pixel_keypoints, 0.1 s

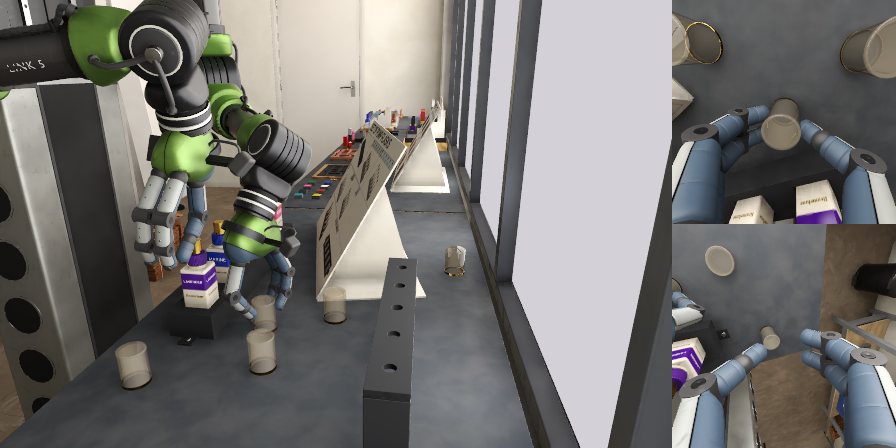R -192 33 536, -15 99 4, -17 1 -98, 33, tips 0 -26 145, 12 25 147, -12 25 146. L -113 125 699, 7 93 36, -65 32 -69, 28, tips 0 22 144, 12 -23 146, -12 -23 146. Base. Camera 377, -2 -95 -32

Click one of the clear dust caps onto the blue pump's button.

R351389500349538504324543496t500500500i500501500m500500500 L415509501418623509433609493t500480492i500517495m500516495 B500500500
